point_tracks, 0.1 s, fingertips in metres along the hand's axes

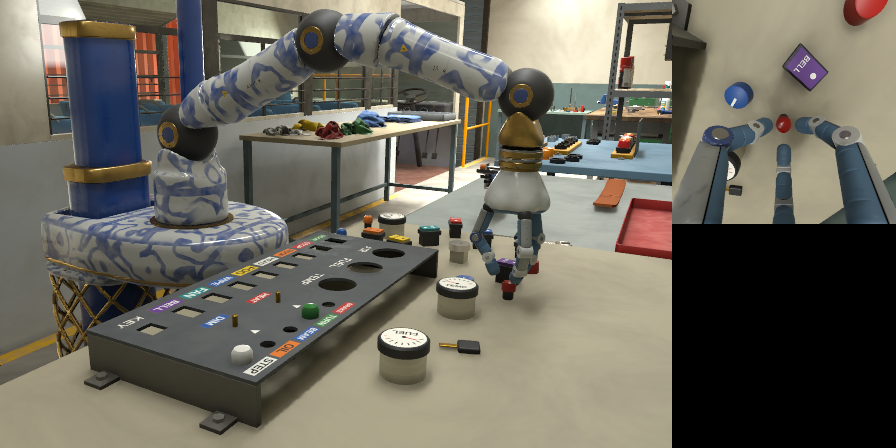R 259 66 878, -1 97 24, 88 12 -46, 31, tips 0 -23 147, 21 12 147, -20 12 147. Base. Camera 322, 1 -97 -24
0: (516.6, 187.8, 0.850)
1: (492.4, 264.9, 0.890)
2: (527.4, 270.3, 0.866)
3 thumb: (0.000, -0.023, 0.147)
4 index: (0.021, 0.012, 0.147)
5 middle: (-0.020, 0.012, 0.147)
base: (0.000, 0.000, 0.000)

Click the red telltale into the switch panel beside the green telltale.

0: (515.6, 196.5, 0.853)
1: (492.0, 272.9, 0.893)
2: (525.7, 278.4, 0.870)
3 thumb: (0.000, -0.022, 0.147)
4 index: (0.019, 0.011, 0.147)
5 middle: (-0.019, 0.011, 0.147)
